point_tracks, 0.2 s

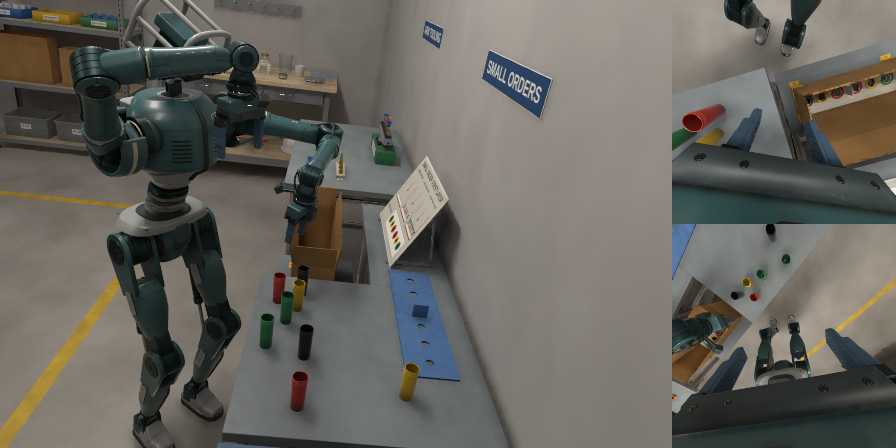R -228 -181 1170, -11 89 44, -57 31 -76, 110. L -127 34 1527, -26 82 51, 48 -35 81, 61. Base. Camera 1685, 12 -89 -44
0: (240.5, 96.1, 1.117)
1: (257.9, 141.9, 1.220)
2: (218.5, 152.3, 1.121)
10: (302.9, 201.4, 1.466)
11: (301.0, 229.4, 1.559)
12: (286.7, 238.9, 1.494)
base: (0.000, 0.000, 0.000)

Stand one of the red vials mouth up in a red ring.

0: (240.5, 96.2, 1.117)
1: (257.9, 142.0, 1.220)
2: (218.5, 152.4, 1.121)
10: (299.1, 209.3, 1.414)
11: (292.9, 237.3, 1.506)
12: (282.9, 248.9, 1.436)
